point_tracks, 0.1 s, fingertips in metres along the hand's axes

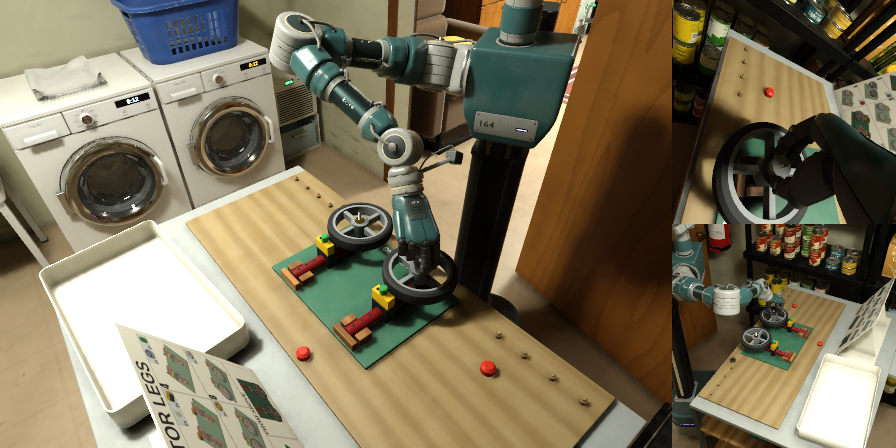R 165 72 840, 5 77 64, 21 62 -76, 19, tips 14 30 124, 25 64 125, 6 63 125, -10 42 56, -22 41 52. Base. Camera 703, -5 -77 -64
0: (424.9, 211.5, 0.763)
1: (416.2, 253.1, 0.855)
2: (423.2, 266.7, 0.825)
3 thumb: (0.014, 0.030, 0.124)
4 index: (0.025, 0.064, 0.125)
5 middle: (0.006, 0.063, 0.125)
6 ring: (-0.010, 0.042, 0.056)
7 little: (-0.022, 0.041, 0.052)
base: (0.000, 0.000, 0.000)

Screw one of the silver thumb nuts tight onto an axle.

0: (424.5, 211.0, 0.763)
1: (419.7, 255.1, 0.849)
2: (419.2, 263.6, 0.831)
3 thumb: (0.017, 0.046, 0.118)
4 index: (0.022, 0.055, 0.122)
5 middle: (0.005, 0.055, 0.122)
7 little: (-0.021, 0.040, 0.052)
